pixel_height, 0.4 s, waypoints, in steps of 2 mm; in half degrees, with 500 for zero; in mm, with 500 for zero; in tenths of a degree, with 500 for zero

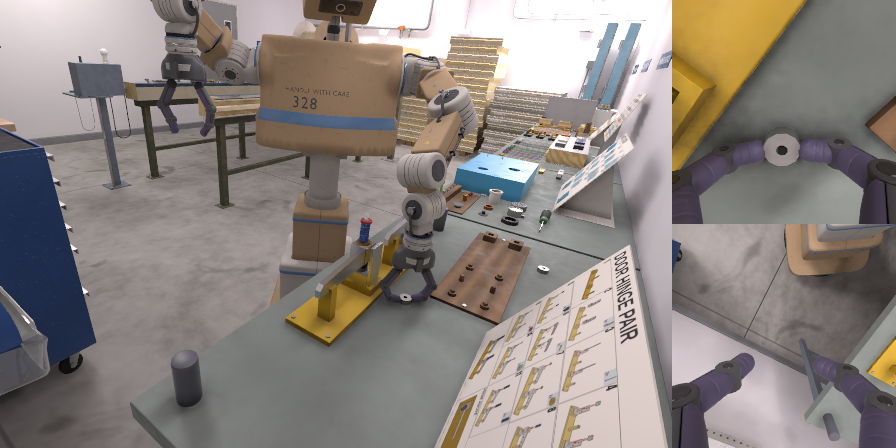R -310 164 799, 0 100 0, 99 0 -14, 50, tips 0 -33 146, 0 33 147. L 197 490 663, 0 100 0, 99 -1 13, 23, tips 0 19 131, 0 -21 131. Base. Camera 1311, 3 42 91, 100 -8 0

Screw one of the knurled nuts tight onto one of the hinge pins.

R188127573500500500501t500499499i500500500 L405300411500500500486t500500497i500506496 B500500500
